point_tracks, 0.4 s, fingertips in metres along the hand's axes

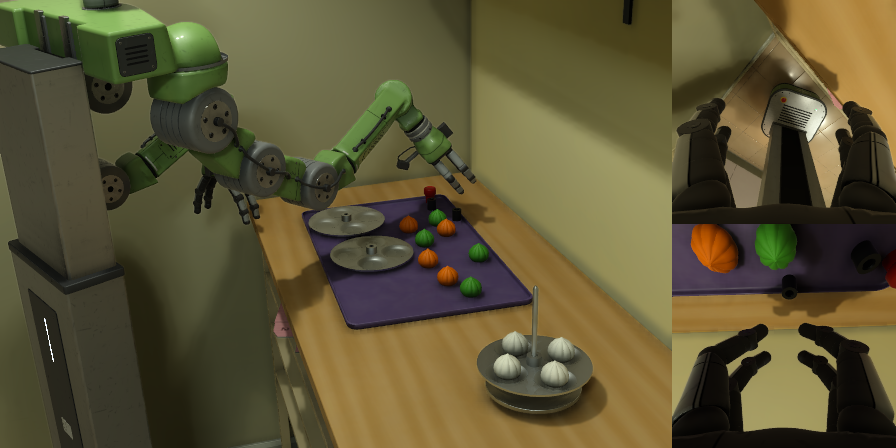R 286 -101 2053, 64 67 38, -17 -36 92, 33, tips 19 -25 147, 18 24 147, -18 24 147, -18 -24 147. L -257 -30 2108, 6 92 38, 83 17 -53, 126, tips 18 74 147, 18 -74 147, -18 -74 147, -18 74 147. Base. Camera 1663, -6 -92 -38
0: (429.1, 141.8, 2.008)
1: (464.1, 182.5, 2.029)
2: (457.1, 175.3, 2.078)
3 thumb: (0.019, -0.025, 0.147)
4 index: (0.018, 0.024, 0.147)
5 middle: (-0.018, 0.024, 0.147)
6 ring: (-0.018, -0.024, 0.147)
10: (219.8, 161.5, 2.062)
11: (249.6, 215.3, 2.069)
12: (201.9, 205.3, 2.147)
13 thumb: (0.018, 0.074, 0.147)
14 index: (0.018, -0.074, 0.147)
15 middle: (-0.018, -0.074, 0.147)
16 ring: (-0.018, 0.074, 0.147)
base: (0.000, 0.000, 0.000)

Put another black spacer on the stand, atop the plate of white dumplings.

0: (429.1, 147.4, 2.020)
1: (463.9, 187.6, 2.042)
2: (456.9, 180.1, 2.091)
5 middle: (-0.018, 0.025, 0.147)
6 ring: (-0.018, -0.025, 0.147)
